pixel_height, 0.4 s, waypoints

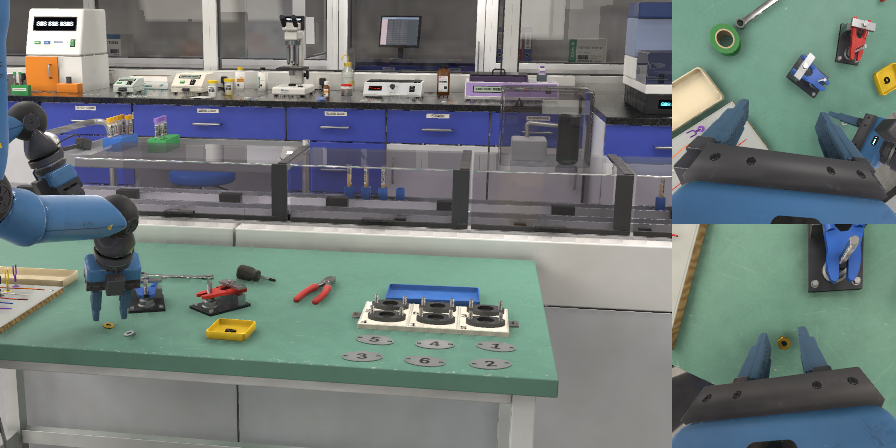R -420 541 1629, -19 90 39, 93 4 36, 40. L -504 403 1764, 35 92 17, 62 -10 -78, 94. Camera 572, 0 22 97, 100 -1 0

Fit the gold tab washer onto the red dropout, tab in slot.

R107314023500494500488 L079222169
